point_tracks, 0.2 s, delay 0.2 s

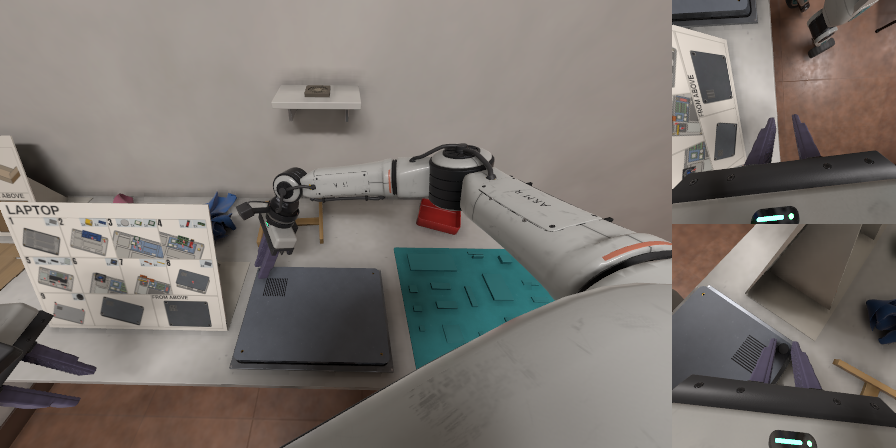R -194 115 605, -41 75 52, -43 -66 62, 28. L -423 261 375, 0 68 73, 8 73 -68, 31. Base. Head -24 47. Camera 1370, 0 -68 -73
0: (273.2, 233.6, 0.543)
1: (263.1, 274.4, 0.590)
2: (258.8, 260.2, 0.620)
10: (-5.9, 367.3, 0.287)
11: (62.1, 404.1, 0.357)
12: (83.9, 366.1, 0.392)
base: (0.000, 0.000, 0.000)
head: (-0.420, 0.819)

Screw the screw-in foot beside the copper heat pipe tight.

0: (264.9, 226.4, 0.559)
1: (268.0, 271.3, 0.597)
2: (253.7, 264.0, 0.612)
10: (-5.5, 367.0, 0.288)
11: (62.3, 404.0, 0.358)
12: (84.2, 365.7, 0.393)
